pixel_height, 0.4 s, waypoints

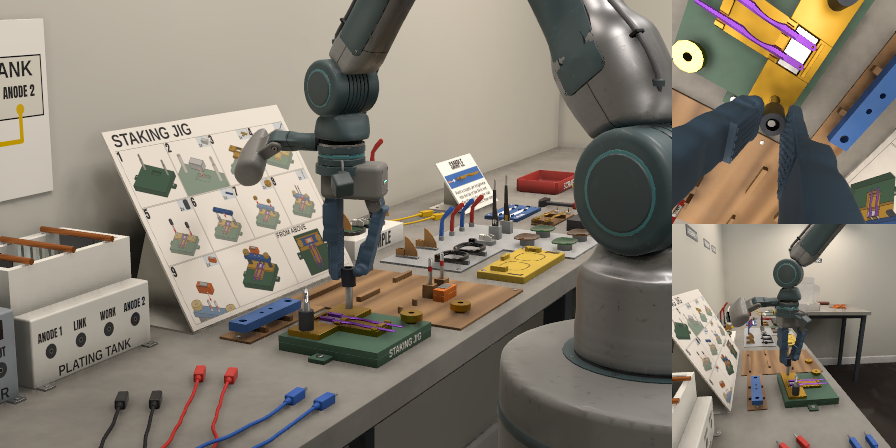R 5 376 1479, 0 100 1, -96 -1 27, 19. Base. Camera 454, 0 21 98, 100 1 0

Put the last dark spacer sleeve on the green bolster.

R341291046500500500510 B500500500
